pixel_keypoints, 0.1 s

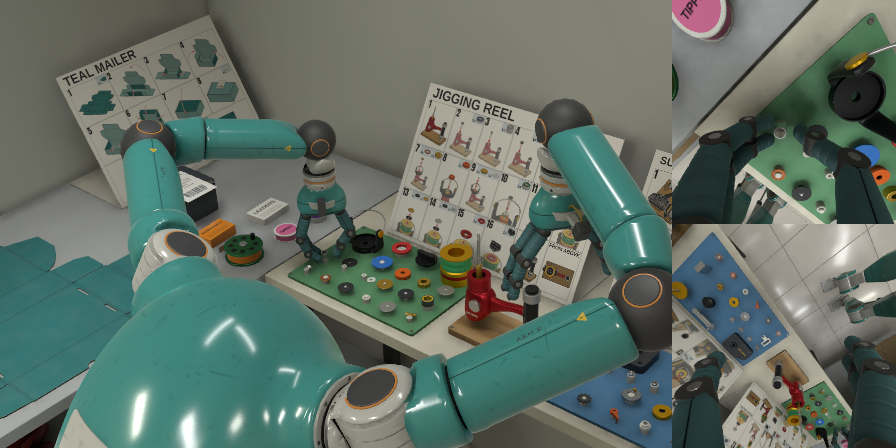R 314 72 1572, 8 85 52, -97 19 -16, 126, tips 0 -75 146, 12 74 147, -12 74 147. L -18 51 2105, 8 85 52, 100 -8 -2, 20, tips 0 19 145, 12 -18 146, -12 -18 146. Base. Camera 1153, -8 -85 -52

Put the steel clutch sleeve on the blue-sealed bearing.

R723466500 L484457500498538500480539500t500496500i500504500m500504500 B500500500
